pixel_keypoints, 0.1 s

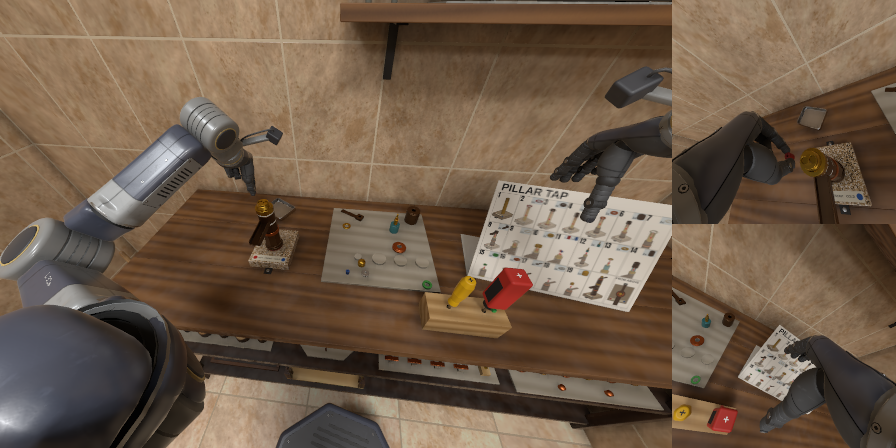R 404 -53 381, 0 72 69, 31 -66 69, 96, tips 15 -12 123, 21 106 124, 4 106 125, -13 107 122, -28 104 102. L -226 -96 605, 0 72 70, 26 67 -69, 1, tips 15 -35 124, 16 -58 125, 7 -45 65, -10 -42 57, -22 -41 52. Base. Head 18 44. Camera 614, 1 -72 -70

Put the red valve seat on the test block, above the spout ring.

R804345505753486504724428504t500500500 L405381499418447504418443494t501493498i501507498m500500500r500500500l501501501 B500499499 E500500
